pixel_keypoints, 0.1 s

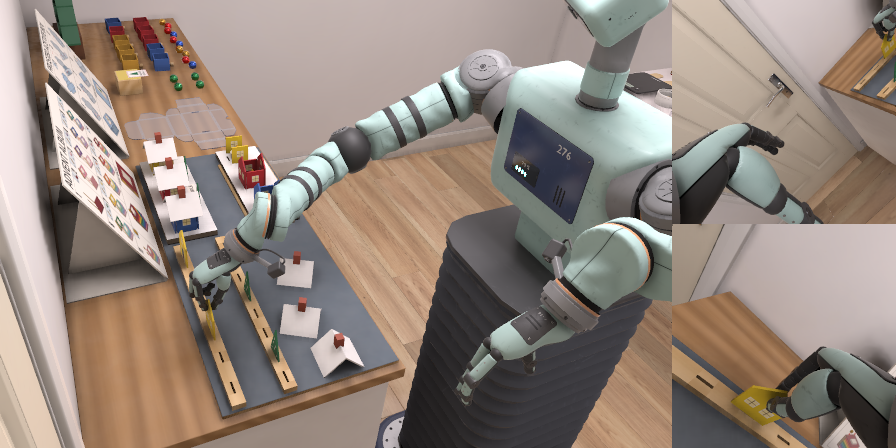R -224 142 1052, -15 80 58, -94 6 -33, 0, tips 13 32 105, 14 47 106, 5 37 62. L 195 187 716, -8 79 60, 91 -20 37, 81, tips 13 10 103, 18 -89 104, 3 -90 105. Base. Camera 849, 8 -79 -60

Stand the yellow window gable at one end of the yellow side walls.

R375537496t500505498i501494498m500500500 B500500500
